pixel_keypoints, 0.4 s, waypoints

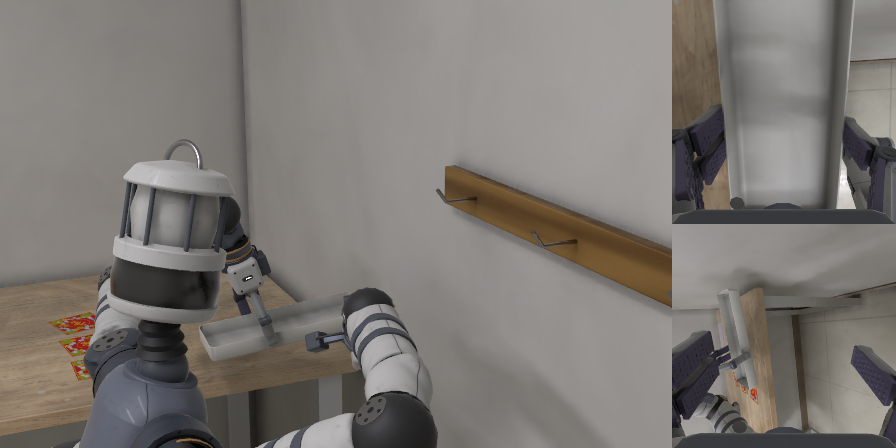R 45 195 1514, 2 35 94, 14 93 -35, 120. L -130 185 1818, 28 87 40, 34 30 -89, 99. Camera 1667, -1 -96 -27

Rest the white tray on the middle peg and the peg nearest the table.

R509682525514591509517725547 L441531438460649429463610435
